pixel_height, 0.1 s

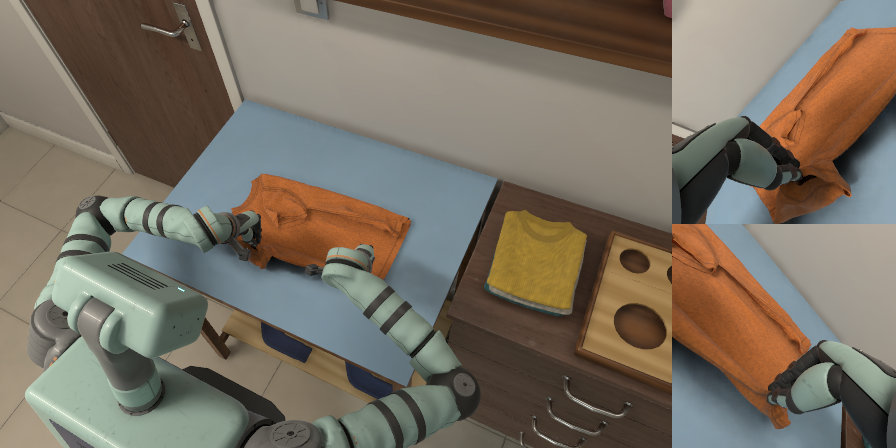R -45 1072 574, -2 100 -3, 42 3 91, 0, tips 13 33 105, 18 41 105, 3 40 104. L -285 1035 649, 0 100 -1, -42 -1 -91, 0, tips 14 -32 105, 18 -41 105, 3 -37 105. Base. Camera 1125, -8 83 55, 100 10 0

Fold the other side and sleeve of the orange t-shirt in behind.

R361271053t505537478i497476485m501490493 L254239090t504462477i497525485m502513492 B500500500
